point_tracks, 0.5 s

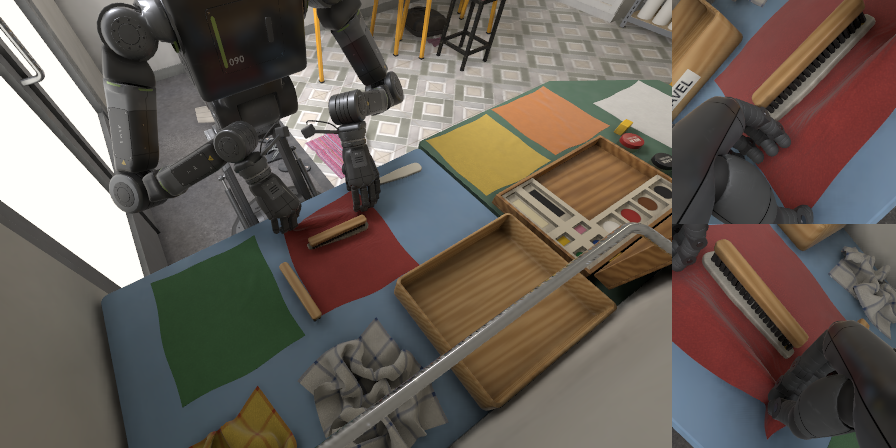R -110 -6 773, 2 57 82, 72 56 -41, 0, tips 14 40 124, 18 48 125, 4 48 126, -12 47 122, -28 49 110. L 46 -70 839, 2 56 83, -29 -79 54, 56, tips 15 -11 124, 21 -82 125, 4 -82 125, -13 -82 122, -28 -84 110. Base. Camera 663, -2 -57 -82
0: (281.2, 187.6, 0.675)
1: (286.5, 218.3, 0.777)
2: (292.0, 222.9, 0.769)
3: (0.014, 0.040, 0.124)
4: (0.018, 0.048, 0.125)
5: (0.004, 0.048, 0.126)
6: (-0.012, 0.047, 0.122)
7: (-0.028, 0.049, 0.110)
10: (354.3, 163.0, 0.740)
11: (348.3, 185.6, 0.859)
12: (357.6, 207.1, 0.818)
13: (0.015, -0.011, 0.124)
14: (0.021, -0.082, 0.125)
15: (0.004, -0.082, 0.125)
16: (-0.013, -0.082, 0.122)
17: (-0.028, -0.084, 0.110)
base: (0.000, 0.000, 0.000)

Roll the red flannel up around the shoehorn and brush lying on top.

0: (281.1, 187.4, 0.675)
1: (286.4, 218.1, 0.778)
2: (292.0, 222.8, 0.769)
3: (0.018, 0.062, 0.115)
4: (0.019, 0.036, 0.120)
5: (0.005, 0.041, 0.122)
7: (-0.028, 0.050, 0.109)
10: (354.6, 163.9, 0.742)
11: (349.1, 187.7, 0.858)
12: (357.1, 206.2, 0.823)
13: (0.015, -0.017, 0.124)
14: (0.021, -0.076, 0.125)
15: (0.004, -0.077, 0.125)
16: (-0.013, -0.077, 0.122)
17: (-0.028, -0.080, 0.110)
